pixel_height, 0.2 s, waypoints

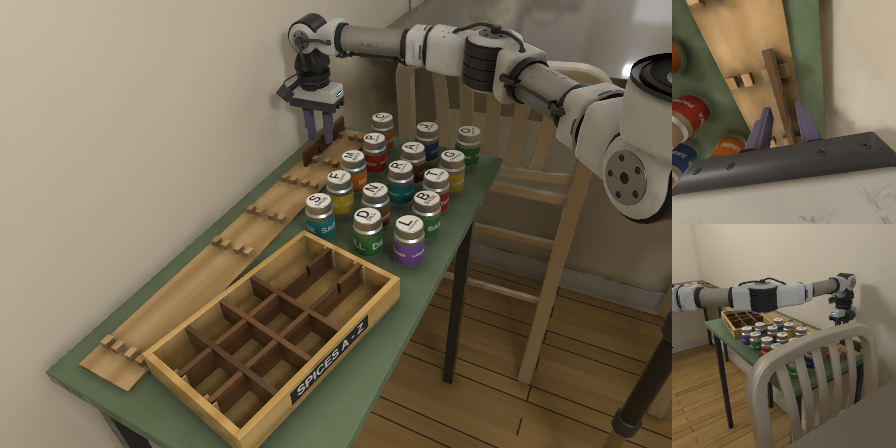R -71 539 999, 1 100 0, -88 1 48, 32. Base. Camera 585, -4 62 78, 100 7 0

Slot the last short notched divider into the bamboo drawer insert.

R320139035500500500468 B500500500
